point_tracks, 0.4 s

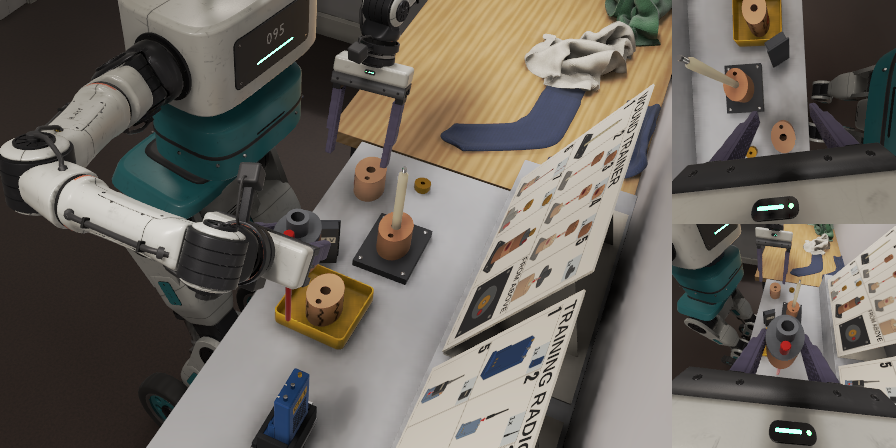R -49 22 1064, 29 -4 96, 91 33 -26, 57. L 39 -126 1443, -17 88 44, -94 -28 21, 90. Base. Camera 1071, 5 -70 -72
0: (263.1, 246.7, 0.949)
1: (271.1, 230.2, 1.074)
2: (324.2, 250.4, 1.054)
10: (369.4, 86.2, 1.391)
11: (327.7, 143.3, 1.455)
12: (386.5, 159.5, 1.432)
base: (0.000, 0.000, 0.000)

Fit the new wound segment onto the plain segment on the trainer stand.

0: (263.2, 246.1, 0.949)
1: (274.6, 231.1, 1.072)
2: (320.8, 248.6, 1.055)
10: (384.5, 82.9, 1.456)
11: (344.5, 138.1, 1.520)
12: (401.4, 152.6, 1.499)
